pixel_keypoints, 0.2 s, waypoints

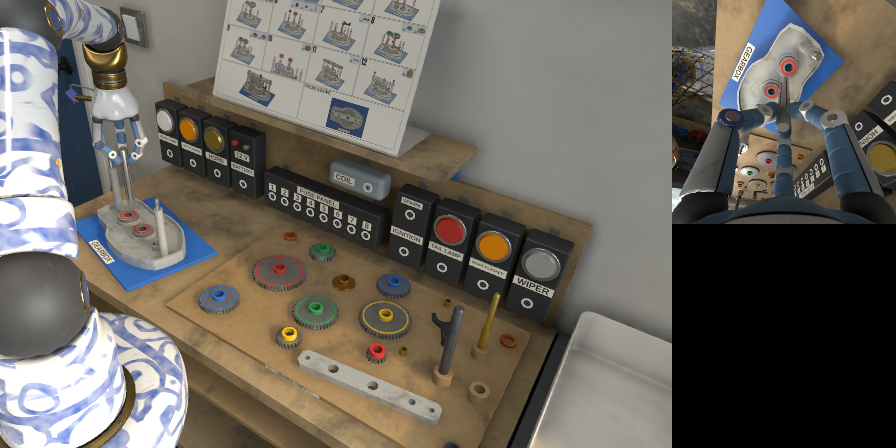R -437 -140 1069, -7 84 54, 66 -37 65, 11, tips 0 -13 146, 11 6 146, -12 8 146. Base. Camera 685, 7 -83 -55

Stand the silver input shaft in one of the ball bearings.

R274320513280405516289400510t500517491i480489486m520487487 B500500499
